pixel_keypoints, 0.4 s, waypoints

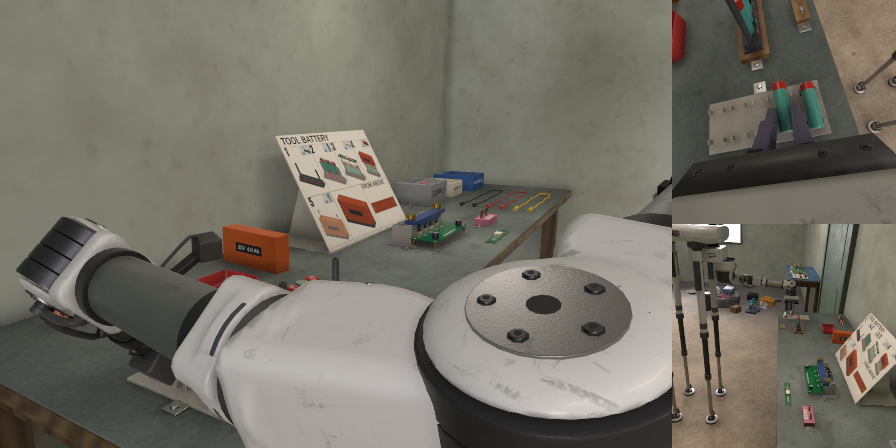R -123 161 573, 38 57 73, 85 11 -52, 20. Base. Camera 323, -1 -98 -22

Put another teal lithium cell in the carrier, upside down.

R363478566394600517413606527
